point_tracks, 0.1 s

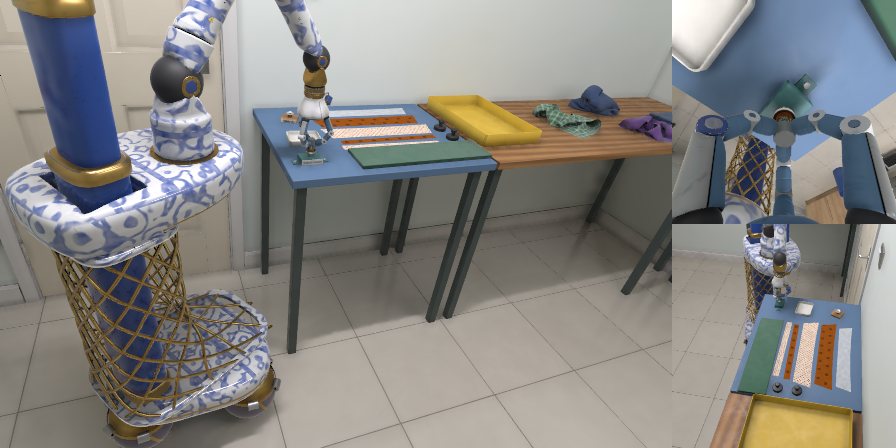R -75 -241 1322, -9 83 56, 53 51 -67, 18, tips 0 -16 131, 15 9 132, -15 8 131. Base. Camera 1404, 10 -82 -56
0: (312.5, 104.7, 1.255)
1: (307.0, 141.0, 1.335)
2: (313.2, 145.9, 1.310)
3: (0.000, -0.016, 0.131)
4: (0.015, 0.009, 0.132)
5: (-0.015, 0.008, 0.131)
base: (0.000, 0.000, 0.000)

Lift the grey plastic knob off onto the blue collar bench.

0: (312.6, 104.5, 1.255)
1: (306.9, 142.1, 1.326)
2: (313.5, 144.2, 1.318)
3: (0.000, -0.009, 0.126)
4: (0.002, 0.001, 0.123)
5: (-0.002, 0.002, 0.122)
